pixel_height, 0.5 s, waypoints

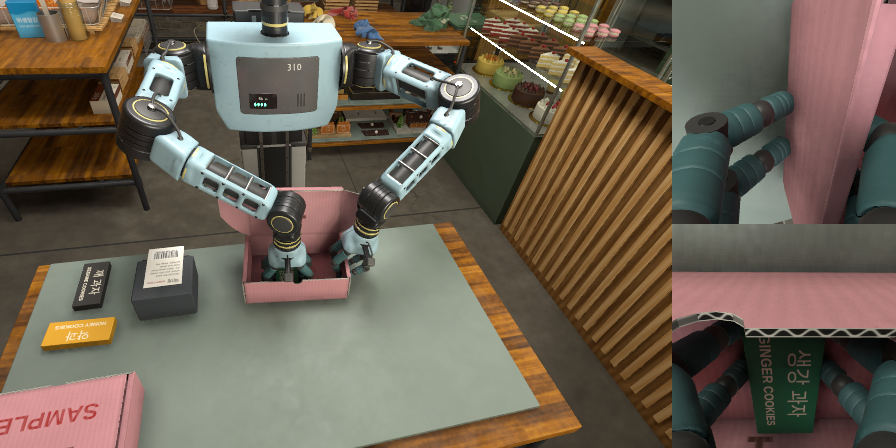R -61 745 610, -1 100 5, -99 0 -13, 48, tips 19 -32 131, 19 32 131, -19 32 131, -19 -32 131. L 83 743 653, -22 97 -3, -96 -22 -14, 5, tips 18 21 130, 19 0 128, -19 -2 129, -19 20 130. Base. Camera 776, 5 67 74, 100 -7 0

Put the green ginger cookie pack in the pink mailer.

R285273053499501500524t500486500i500514500m500514500r500485500 L346268034500500500495t500495499i500507497m500508496r500491497 B500500500
